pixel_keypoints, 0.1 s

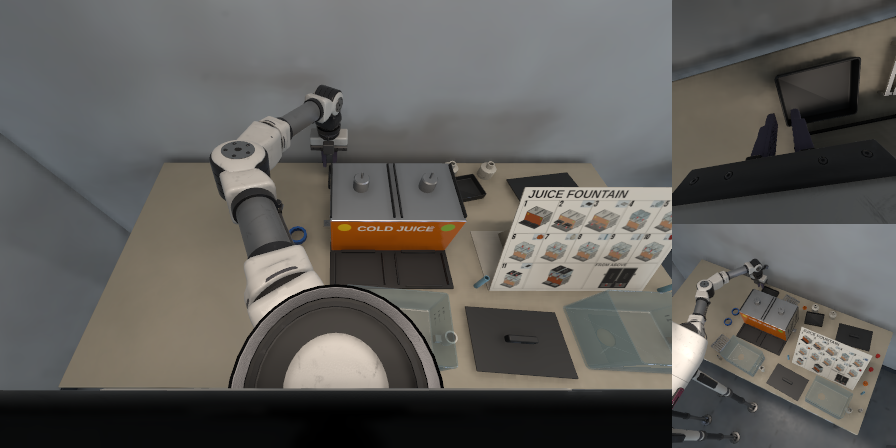R -21 -203 889, 0 54 84, 100 2 -1, 20. Base. Head 0 58. Camera 726, 0 -53 -85

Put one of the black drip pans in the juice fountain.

R492369515487411514499412514 B500500500 E500500
